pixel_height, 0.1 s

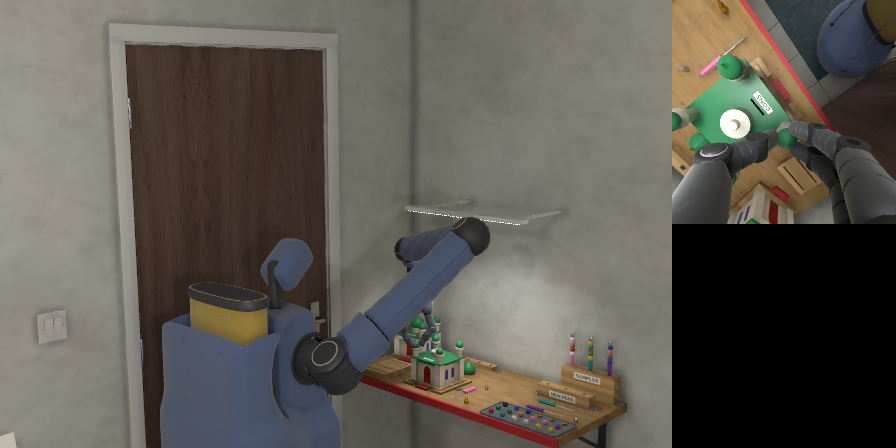R 278 893 2913, -1 100 0, -100 -1 -5, 12, tips 0 -17 175, 15 16 177, -15 18 177. Base. Camera 1049, 0 16 99, 100 1 0

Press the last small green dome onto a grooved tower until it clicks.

R416341154500500500501t500499500i500501500m500501500 B500500500
